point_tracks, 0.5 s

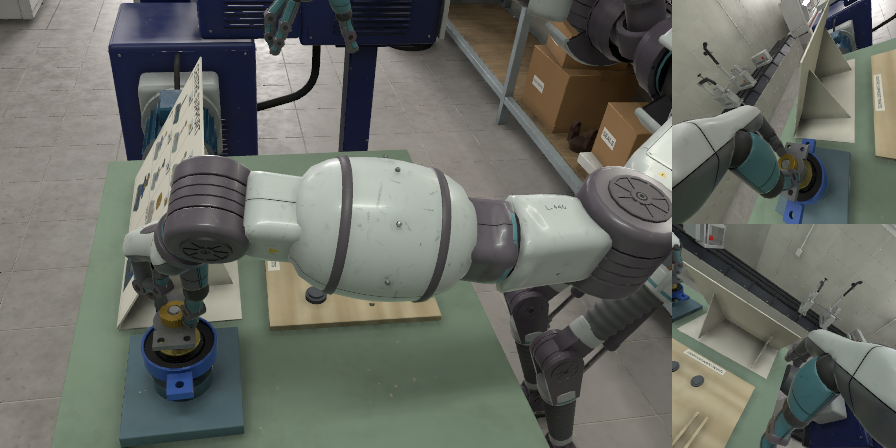R -41 -330 1176, -5 79 61, -99 5 -15, 119, tips 21 -14 152, 30 130 154, 6 130 155. L -209 107 817, -6 80 60, 77 42 -48, 14, tips 29 -35 153, 23 -83 155, 9 -56 78. Base. Camera 1658, 5 -79 -61
0: (315.0, -23.8, 1.102)
1: (350.0, 43.0, 1.186)
2: (274.8, 43.4, 1.165)
3: (0.021, -0.014, 0.152)
4: (0.030, 0.130, 0.154)
5: (0.006, 0.130, 0.155)
10: (161.8, 232.2, 0.745)
11: (180.1, 313.2, 0.809)
12: (162.7, 300.2, 0.825)
13: (0.029, -0.035, 0.153)
14: (0.023, -0.083, 0.155)
15: (0.009, -0.056, 0.078)
base: (0.000, 0.000, 0.000)

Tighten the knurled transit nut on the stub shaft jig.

0: (315.4, -24.1, 1.102)
1: (350.4, 42.7, 1.186)
2: (275.2, 43.1, 1.165)
10: (161.7, 232.3, 0.745)
11: (177.0, 310.5, 0.812)
12: (165.9, 303.2, 0.821)
13: (0.020, -0.059, 0.145)
14: (0.028, -0.052, 0.144)
base: (0.000, 0.000, -0.001)
